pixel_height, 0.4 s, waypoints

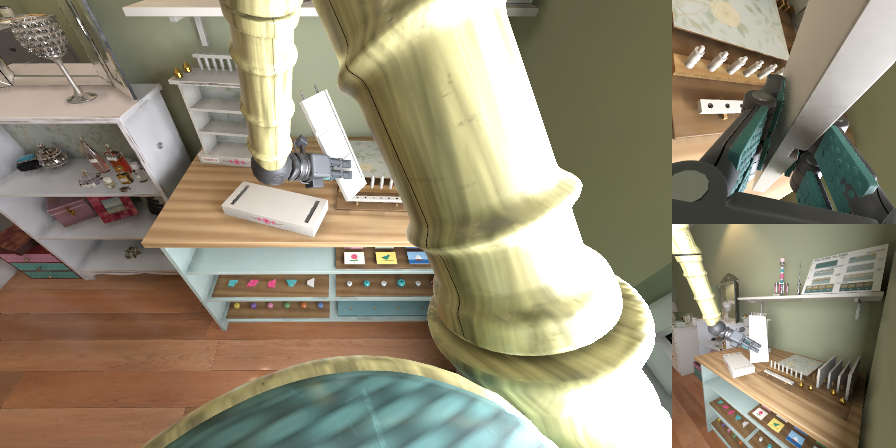R 21 441 623, 69 45 56, 72 -52 -46, 12. Base. Camera 615, 0 73 69, 100 0 0

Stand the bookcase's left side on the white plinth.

R296172168534479532488 B500500500
